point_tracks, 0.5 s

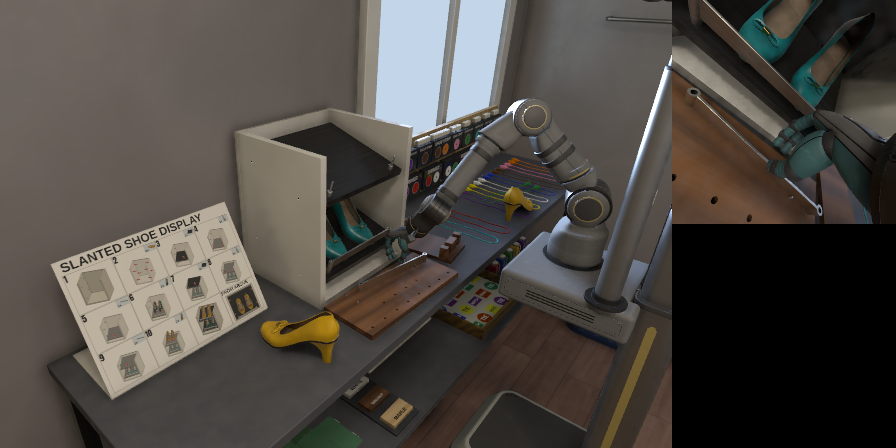R 172 96 1357, -2 89 45, -64 -36 68, 18, tips 12 24 104, 20 54 105, 5 55 105. Base. Camera 773, 2 -89 -45
0: (398.6, 219.0, 1.303)
1: (400.1, 259.5, 1.344)
2: (390.4, 254.0, 1.370)
3: (0.012, 0.024, 0.104)
4: (0.020, 0.054, 0.105)
5: (0.005, 0.055, 0.105)
base: (0.000, 0.000, 0.000)

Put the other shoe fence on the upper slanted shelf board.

0: (396.9, 226.2, 1.314)
1: (398.8, 266.2, 1.355)
2: (389.2, 260.6, 1.381)
3: (0.012, 0.023, 0.104)
4: (0.020, 0.055, 0.105)
